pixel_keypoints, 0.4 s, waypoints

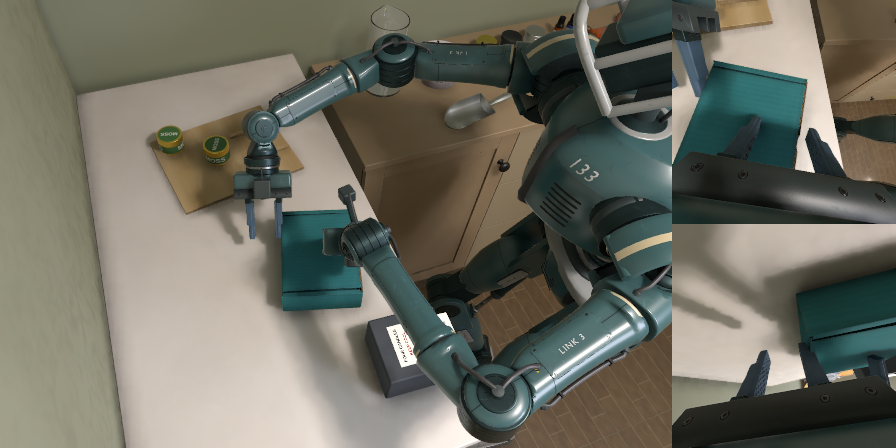R -141 16 1110, 1 97 26, 100 -3 8, 40. L 21 34 1081, -13 3 99, 99 0 13, 63. Base. Camera 961, 4 -59 -80

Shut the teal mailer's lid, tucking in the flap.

R426422501412511501445509501 L509530507532523501487532513 B500500500
